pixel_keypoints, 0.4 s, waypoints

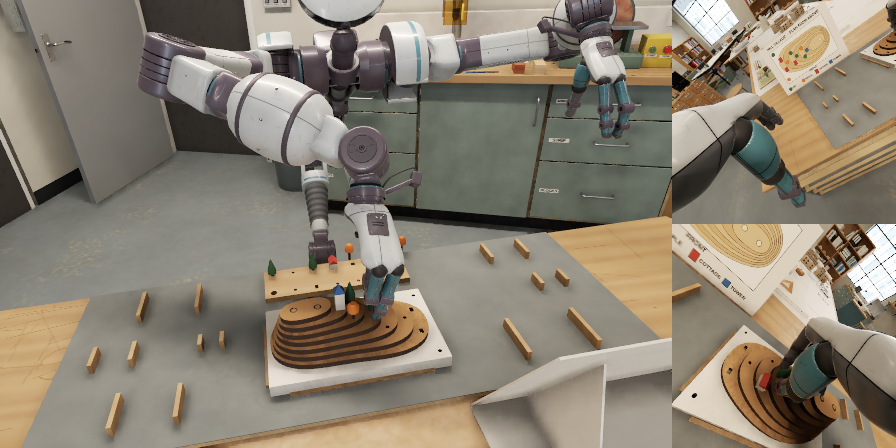R 63 135 781, -12 88 46, 16 47 -87, 8, tips 21 37 153, 24 77 156, 9 56 79. L 562 -231 1014, 6 86 51, -15 -50 85, 119, tips 21 14 152, 30 -130 154, 6 -130 154. Base. Camera 1393, -6 -86 -51

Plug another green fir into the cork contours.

R547524498534605501538624495t500496500i499505499m500499511 B500500500
